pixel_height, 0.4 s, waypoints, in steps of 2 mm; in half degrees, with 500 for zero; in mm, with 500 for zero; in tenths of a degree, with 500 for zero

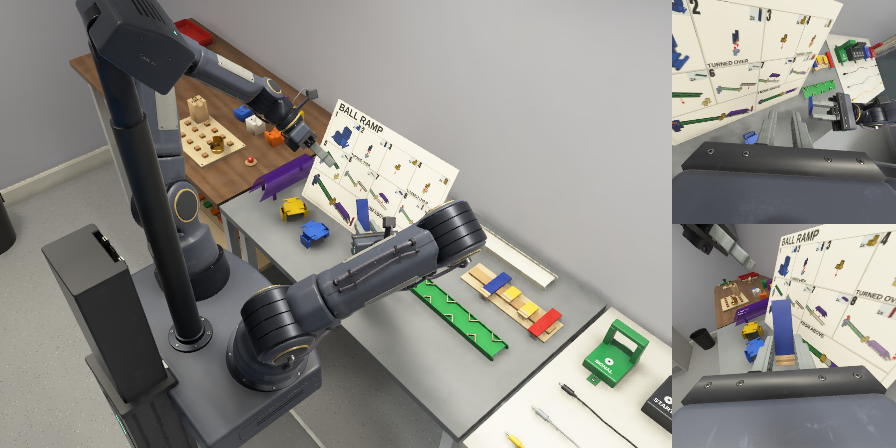R 63 1064 1069, -24 26 94, 97 11 22, 27. L -26 974 1209, 68 68 -26, 16 -49 -86, 20. Base. Camera 2015, -1 70 71, 100 1 0

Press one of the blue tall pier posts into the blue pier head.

R366204475528497495473 L359167511494508529500 B500500500
